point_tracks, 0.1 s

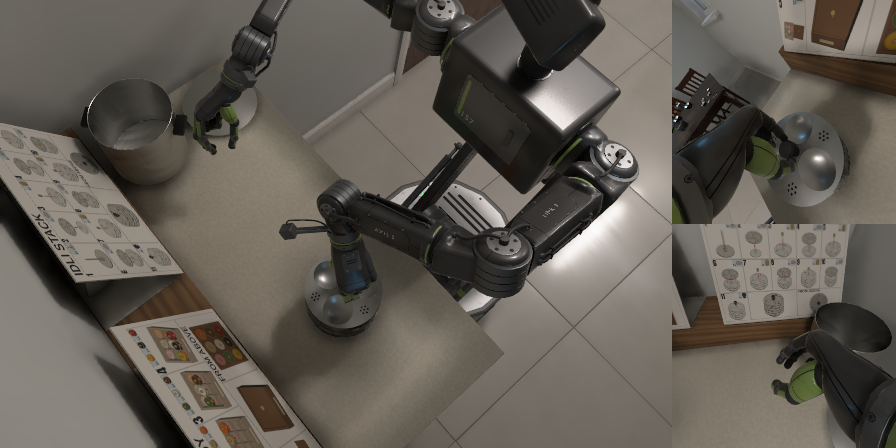R -246 -170 1312, 11 80 59, -98 20 -8, 25, tips 15 27 124, 23 66 125, 6 67 125, -10 40 66, -21 39 59. L 15 124 1230, -4 32 95, -29 -91 30, 16, tips 15 -25 125, 15 -68 126, 6 -43 74, -10 -40 66, -22 -39 59. Base. Camera 1349, 2 -37 -93
0: (207.5, 92.7, 1.241)
1: (231.0, 142.3, 1.314)
2: (210.4, 146.2, 1.310)
3: (0.015, 0.027, 0.124)
4: (0.023, 0.066, 0.125)
5: (0.006, 0.067, 0.125)
6: (-0.010, 0.040, 0.066)
7: (-0.021, 0.039, 0.059)
10: (345.7, 269.1, 1.117)
11: (340.1, 275.8, 1.236)
12: (345.2, 292.5, 1.225)
13: (0.015, -0.025, 0.125)
14: (0.015, -0.068, 0.126)
15: (0.006, -0.043, 0.074)
16: (-0.010, -0.040, 0.066)
17: (-0.022, -0.039, 0.059)
base: (0.000, 0.000, 0.000)

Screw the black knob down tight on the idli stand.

0: (207.6, 92.7, 1.241)
1: (231.1, 142.3, 1.313)
2: (210.5, 146.3, 1.310)
6: (-0.010, 0.040, 0.065)
10: (345.9, 269.4, 1.118)
11: (341.5, 279.7, 1.234)
12: (344.2, 289.1, 1.228)
13: (0.016, -0.036, 0.122)
14: (0.017, -0.054, 0.122)
15: (0.006, -0.043, 0.073)
16: (-0.010, -0.040, 0.065)
17: (-0.021, -0.039, 0.059)
